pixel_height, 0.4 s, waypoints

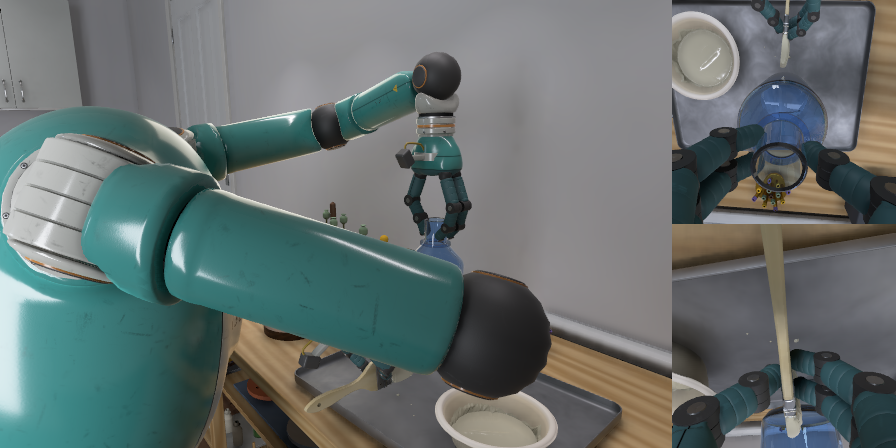R 60 372 664, 47 82 33, -55 -1 83, 1, tips 0 -7 145, 12 10 146, -12 11 146. L 154 167 742, 0 100 0, -60 0 80, 26, tips 0 21 145, 12 -22 146, -12 -23 147. Base. Camera 447, -1 21 98, 100 3 0

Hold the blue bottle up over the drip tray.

R414362079504498505499t500528482i500476487m500476488 L433227280500500500486t500470485i500525490m500526489 B500500500
